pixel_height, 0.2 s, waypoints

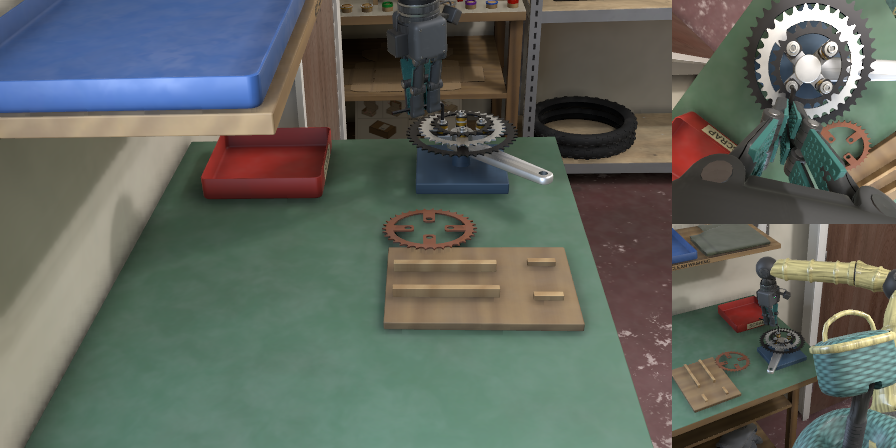R 110 529 1271, 4 100 6, 40 4 -92, 4. Camera 667, -3 51 86, 100 6 0

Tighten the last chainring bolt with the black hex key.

R420097138501558500496
